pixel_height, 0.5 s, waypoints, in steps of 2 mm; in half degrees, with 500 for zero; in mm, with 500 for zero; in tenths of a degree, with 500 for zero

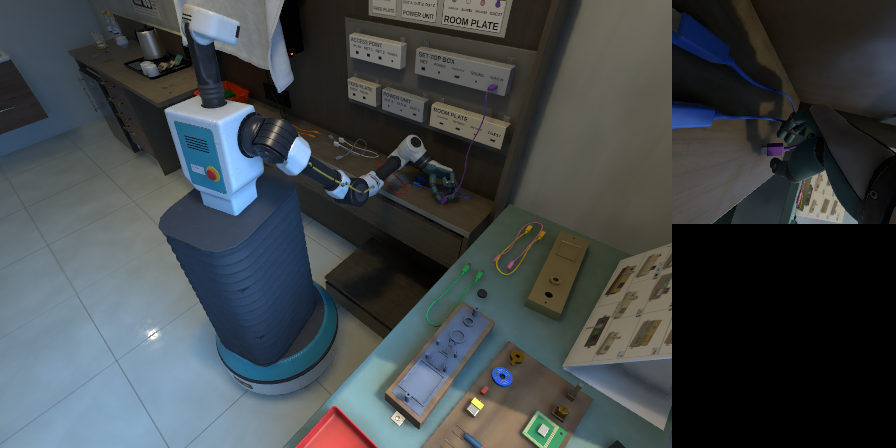R 339 874 1053, 11 64 -76, 97 11 23, 31, tips 15 24 124, 24 70 125, 6 70 125, -10 40 66, -21 39 59. Base. Camera 1643, -5 68 73, 100 7 0

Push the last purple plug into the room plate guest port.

R444196385500499500486t500507500i500493500m500491500r500500500l500500500 B500500500
